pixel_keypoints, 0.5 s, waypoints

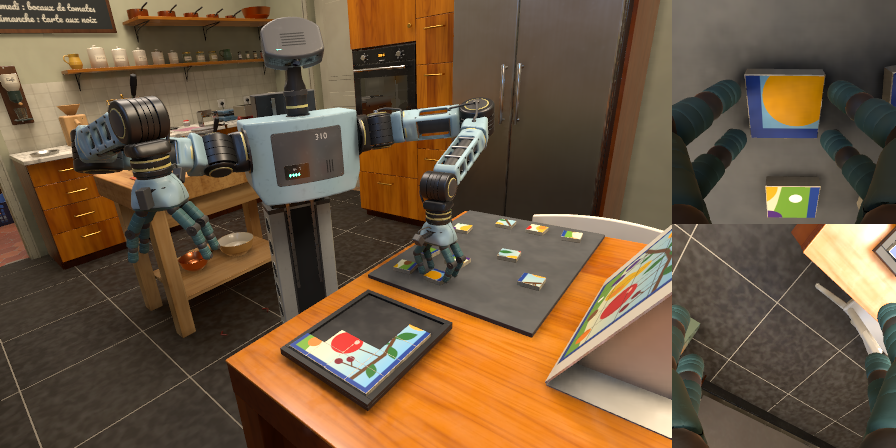R -283 44 688, 9 93 37, 99 -6 -10, 112, tips 19 -66 131, 19 66 131, -19 66 131, -19 -66 131. L 257 117 992, 9 93 36, -66 -22 72, 52, tips 19 35 131, 19 -34 131, -19 -34 131, -19 34 131. Base. Camera 526, -9 -93 -36

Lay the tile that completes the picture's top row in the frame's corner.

R321437500303539500374533500i500500500m500500500r500500500 L601506502592566494609576511t500489498i500515498m500515498r500485498 B500500500
